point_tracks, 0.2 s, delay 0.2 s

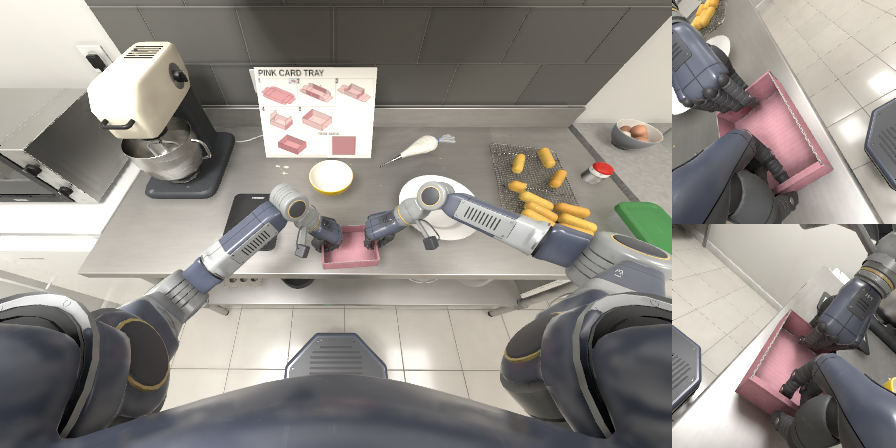R 119 64 689, 0 53 85, -100 6 -3, 0, tips 17 42 122, 20 57 122, 7 43 66, -9 40 59, -21 40 53. L -36 77 689, -22 53 82, -97 -2 -25, 0, tips 16 -37 122, 17 -51 120, 7 -45 63, -10 -43 56, -22 -41 51. Base. Head 0 58. Camera 641, 0 -53 -85
0: (381.1, 223.4, 0.587)
1: (377.8, 244.1, 0.690)
2: (371.2, 244.5, 0.689)
3: (0.017, 0.042, 0.122)
4: (0.020, 0.057, 0.122)
5: (0.007, 0.043, 0.066)
6: (-0.009, 0.040, 0.059)
7: (-0.021, 0.040, 0.053)
10: (331.2, 228.1, 0.591)
11: (319.7, 248.5, 0.687)
12: (326.2, 248.5, 0.692)
13: (0.016, -0.037, 0.122)
14: (0.017, -0.051, 0.120)
15: (0.007, -0.045, 0.063)
16: (-0.010, -0.043, 0.056)
17: (-0.022, -0.041, 0.051)
base: (0.000, 0.000, 0.000)
head: (0.000, 1.013)

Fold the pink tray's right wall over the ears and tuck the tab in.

0: (379.3, 223.9, 0.591)
1: (376.7, 244.4, 0.693)
2: (370.2, 244.9, 0.692)
3: (0.021, 0.070, 0.106)
4: (0.020, 0.040, 0.114)
5: (0.007, 0.044, 0.063)
6: (-0.010, 0.041, 0.056)
7: (-0.021, 0.041, 0.051)
10: (331.0, 229.6, 0.598)
11: (319.6, 249.8, 0.694)
12: (326.0, 249.7, 0.699)
13: (0.020, -0.067, 0.108)
14: (0.020, -0.034, 0.112)
17: (-0.021, -0.041, 0.051)
